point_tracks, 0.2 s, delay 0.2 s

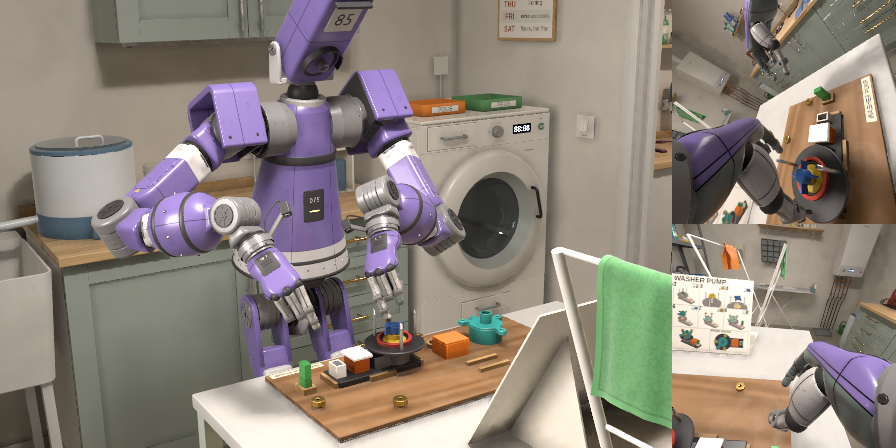R -43 161 1427, 47 82 33, 26 23 -94, 23, tips 15 21 125, 15 74 125, 6 43 74, -10 40 66. L 107 155 1571, 35 93 12, 29 -23 93, 53, tips 15 -1 125, 15 -94 126, 6 -43 74, -10 -40 66. Base. Camera 665, -3 -97 -24
0: (274.7, 260.8, 1.387)
1: (306.7, 313.0, 1.447)
2: (312.5, 321.3, 1.407)
3: (0.015, 0.021, 0.125)
4: (0.015, 0.074, 0.125)
5: (0.006, 0.043, 0.074)
6: (-0.010, 0.040, 0.066)
10: (369.8, 246.6, 1.557)
11: (396.3, 299.3, 1.605)
12: (387.5, 311.9, 1.538)
13: (0.015, -0.001, 0.125)
14: (0.015, -0.094, 0.126)
15: (0.006, -0.043, 0.074)
16: (-0.010, -0.040, 0.066)
base: (0.000, 0.000, 0.000)

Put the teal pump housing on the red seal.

0: (274.7, 260.7, 1.387)
1: (306.8, 312.9, 1.447)
2: (312.5, 321.2, 1.407)
3: (0.015, 0.020, 0.124)
4: (0.015, 0.073, 0.125)
10: (370.6, 266.2, 1.566)
11: (397.1, 317.9, 1.615)
12: (388.3, 331.3, 1.548)
